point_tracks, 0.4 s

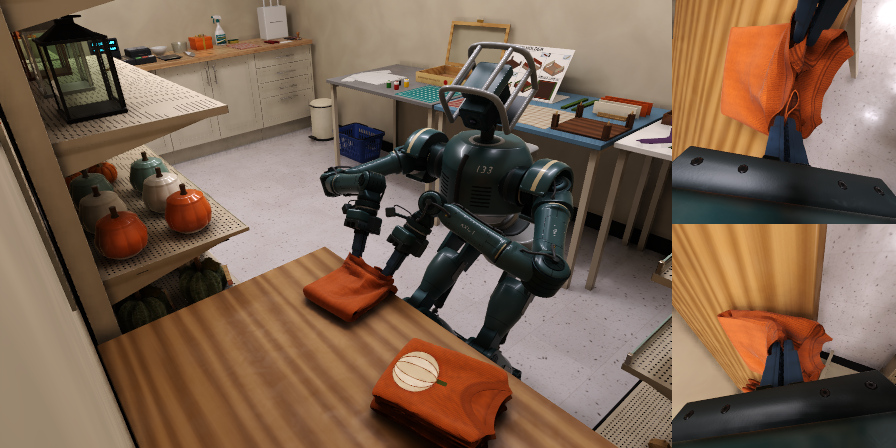R 56 89 1267, -21 97 -10, 60 21 77, 3. L 133 125 1195, -51 84 19, 61 20 77, 3. Base. Camera 1551, -6 -87 -49
0: (364.5, 213.0, 1.278)
1: (353.0, 255.2, 1.258)
2: (357.8, 256.5, 1.276)
10: (412.6, 232.6, 1.173)
11: (389.4, 272.2, 1.204)
12: (384.7, 271.0, 1.186)
base: (0.000, 0.000, 0.000)

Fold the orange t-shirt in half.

0: (366.7, 214.1, 1.288)
1: (354.0, 255.3, 1.263)
2: (358.0, 256.9, 1.278)
10: (414.8, 233.6, 1.182)
11: (389.9, 272.6, 1.206)
12: (386.0, 271.1, 1.190)
